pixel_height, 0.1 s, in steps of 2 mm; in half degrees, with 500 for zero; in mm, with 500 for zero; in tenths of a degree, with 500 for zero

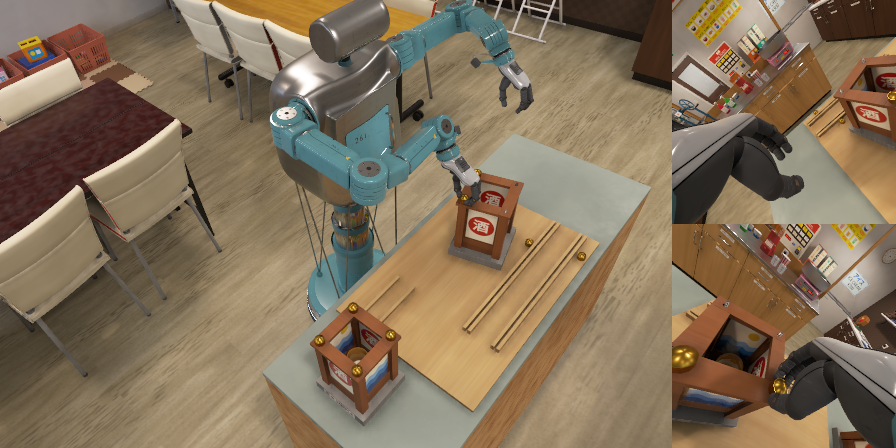R 272 1047 1063, 0 100 0, 64 0 -77, 17, tips 15 32 123, 24 64 125, 7 64 125. L 460 947 1350, 0 100 -1, -73 0 69, 35, tips 15 -22 124, 24 -72 125, 6 -71 125. Base. Camera 2101, -7 73 68, 100 10 0

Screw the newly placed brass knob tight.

R463196527500556500485t502513496i499493498m500494498 L511105577500500500499t500501500i500500500m500500500 B500500500
